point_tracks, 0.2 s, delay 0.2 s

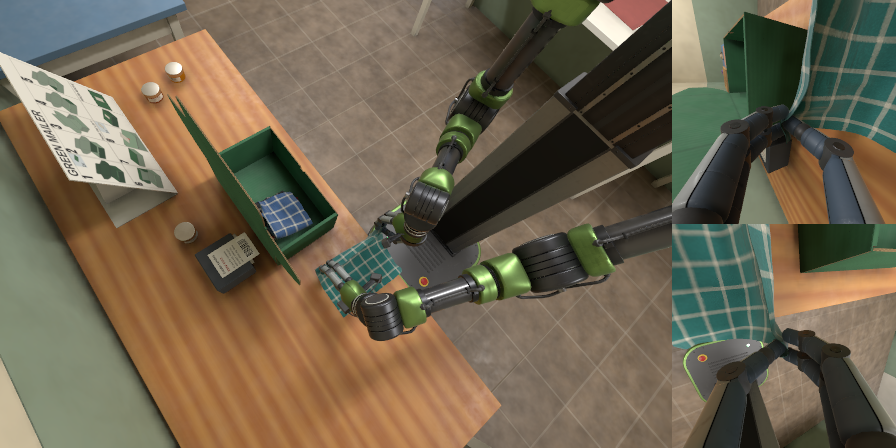R 133 10 881, -41 -3 91, -47 -85 -24, 0, tips 0 -6 147, 12 7 148, -12 4 147. L -22 117 825, -58 -52 63, 20 66 72, 0, tips 0 7 146, 12 -4 148, -12 -4 148. Base. Camera 934, 12 -32 -94
0: (409.0, 228.4, 0.772)
1: (383.9, 229.6, 0.884)
2: (380.8, 223.6, 0.879)
3: (0.000, -0.006, 0.147)
4: (0.012, 0.007, 0.148)
5: (-0.012, 0.004, 0.147)
10: (354.7, 298.0, 0.749)
11: (327.4, 269.7, 0.832)
12: (325.8, 265.4, 0.818)
13: (0.000, 0.007, 0.146)
14: (0.012, -0.004, 0.148)
15: (-0.012, -0.004, 0.148)
base: (0.000, 0.000, 0.000)

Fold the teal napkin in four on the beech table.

0: (410.4, 230.7, 0.773)
1: (385.1, 231.5, 0.884)
2: (382.0, 225.5, 0.880)
3: (0.000, 0.007, 0.141)
4: (0.012, -0.004, 0.143)
5: (-0.012, -0.004, 0.143)
10: (356.0, 300.2, 0.750)
11: (328.6, 271.7, 0.833)
12: (326.9, 267.4, 0.818)
13: (0.000, 0.000, 0.143)
14: (0.012, 0.001, 0.145)
15: (-0.012, 0.003, 0.145)
